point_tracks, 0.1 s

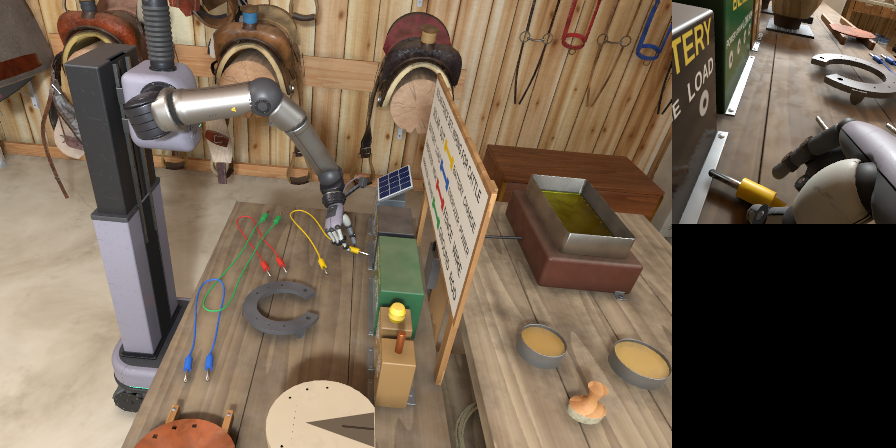R 39 54 1278, 49 84 24, -42 47 -78, 15, tips 13 20 105, 13 59 106, 5 37 63, -8 34 56. Base. Camera 759, 7 -84 -54
0: (327.6, 205.4, 1.249)
1: (352.2, 240.0, 1.292)
2: (346.9, 246.6, 1.264)
3: (0.013, 0.020, 0.105)
4: (0.013, 0.059, 0.106)
5: (0.005, 0.037, 0.063)
6: (-0.008, 0.034, 0.056)
base: (0.000, 0.000, 0.000)

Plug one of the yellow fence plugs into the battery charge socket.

0: (329.1, 209.2, 1.253)
1: (353.6, 243.5, 1.295)
2: (348.4, 250.2, 1.268)
5: (0.005, 0.036, 0.063)
